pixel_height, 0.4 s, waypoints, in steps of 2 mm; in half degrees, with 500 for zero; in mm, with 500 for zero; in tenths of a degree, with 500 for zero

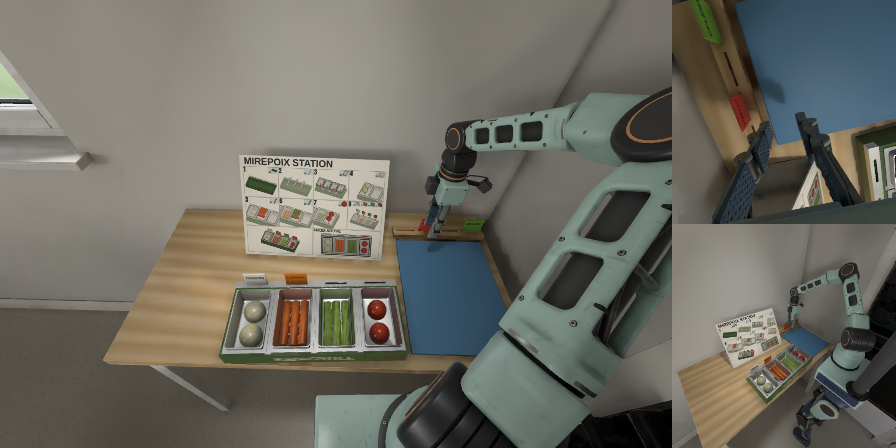R 274 599 539, -2 100 -1, -2 -1 -100, 36. Base. Camera 1579, 0 74 67, 100 0 0

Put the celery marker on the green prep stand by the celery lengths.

R477212486501502499500
